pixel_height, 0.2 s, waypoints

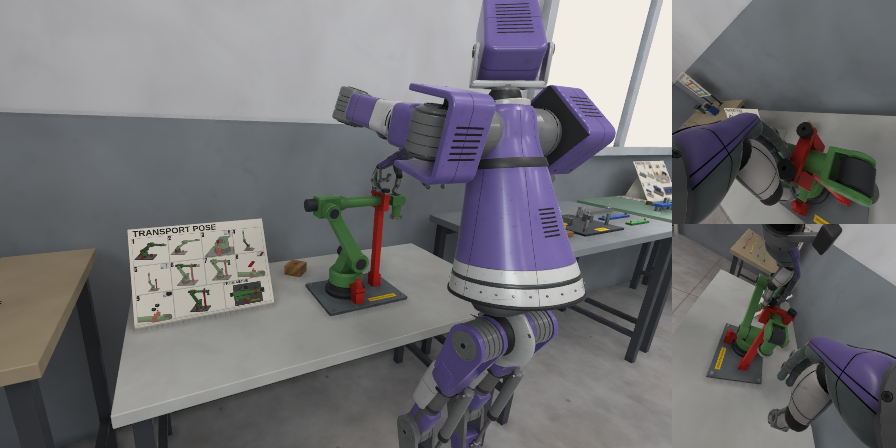R 385 221 1301, 4 100 1, -100 4 -1, 41, tips 15 19 124, 24 75 125, 6 75 126, -10 40 66. L 186 222 1190, 1 100 1, 97 -1 -25, 33, tips 15 -23 124, 24 -71 125, 6 -71 125, -10 -41 66. Base. Camera 614, 1 29 96, 100 -4 0

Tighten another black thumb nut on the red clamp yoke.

R434184394500500500501t500500500m500500500r500500499 L386188393499453501499t500500500i500500500m500500500r500500499 B500500500
